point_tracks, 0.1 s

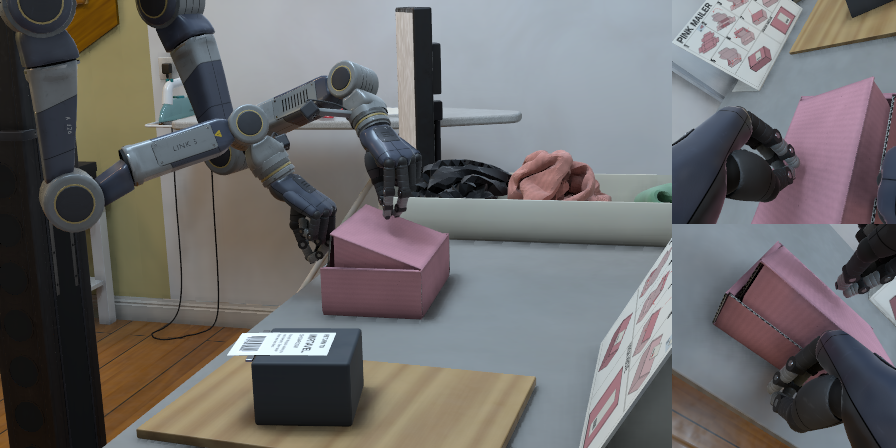R -39 50 1631, -3 97 24, 96 9 -26, 0, tips 16 41 122, 24 50 125, 6 49 125, -10 42 60, -21 40 55. L 87 -24 1584, 9 99 15, -47 -9 88, 0, tips 14 -45 123, 24 -53 125, 6 -52 125, -10 -41 60, -21 -40 54. Base. Camera 1225, -4 -97 -22
0: (313.0, 182.5, 1.603)
1: (305.9, 252.3, 1.634)
2: (317.3, 253.4, 1.629)
3: (0.016, 0.041, 0.122)
4: (0.024, 0.050, 0.125)
5: (0.006, 0.049, 0.125)
6: (-0.010, 0.042, 0.060)
7: (-0.021, 0.040, 0.055)
10: (382.6, 134.6, 1.566)
11: (385.3, 207.9, 1.593)
12: (391.6, 208.9, 1.575)
13: (0.014, -0.045, 0.123)
14: (0.024, -0.053, 0.125)
15: (0.006, -0.052, 0.125)
16: (-0.010, -0.041, 0.060)
17: (-0.021, -0.040, 0.054)
base: (0.000, 0.000, 0.000)

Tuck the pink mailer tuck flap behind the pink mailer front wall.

0: (289.1, 168.9, 1.573)
1: (287.9, 241.1, 1.602)
2: (299.4, 241.3, 1.596)
3: (0.017, 0.042, 0.122)
4: (0.023, 0.048, 0.125)
5: (0.005, 0.049, 0.125)
6: (-0.010, 0.041, 0.060)
10: (368.7, 142.3, 1.575)
11: (371.5, 215.3, 1.600)
12: (377.8, 216.2, 1.583)
13: (0.014, -0.047, 0.122)
14: (0.024, -0.052, 0.125)
15: (0.006, -0.051, 0.124)
16: (-0.010, -0.042, 0.060)
